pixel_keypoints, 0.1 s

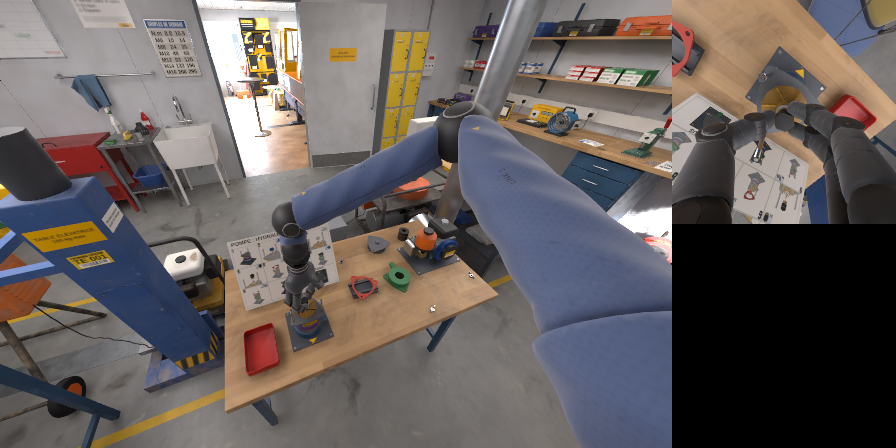R -109 265 783, 1 77 64, -57 53 -63, 13, tips 0 -21 176, 15 14 177, -15 16 177. Base. Camera 883, 0 -77 -64

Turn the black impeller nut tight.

R463579494470603500463618489t500498500i500502500m500502500 B500500500
